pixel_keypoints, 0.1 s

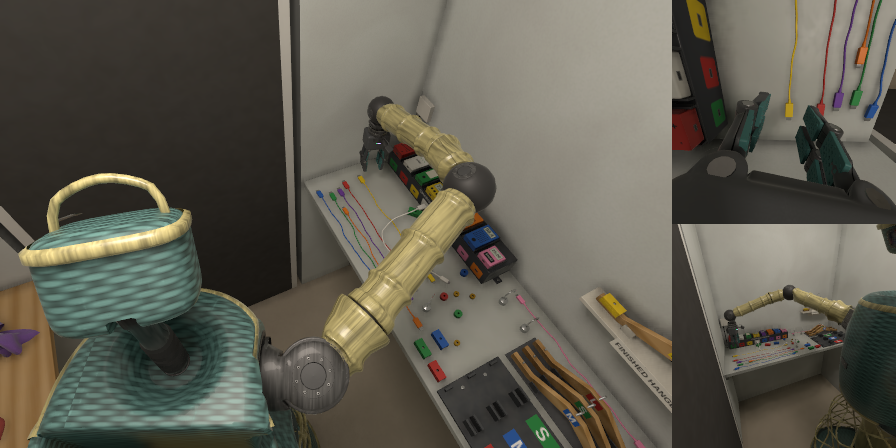R 129 -221 1477, -6 59 81, -98 13 -17, 46. Base. Camera 1180, 6 -58 -81

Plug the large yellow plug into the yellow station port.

R534374518538408519522413515 B500500500
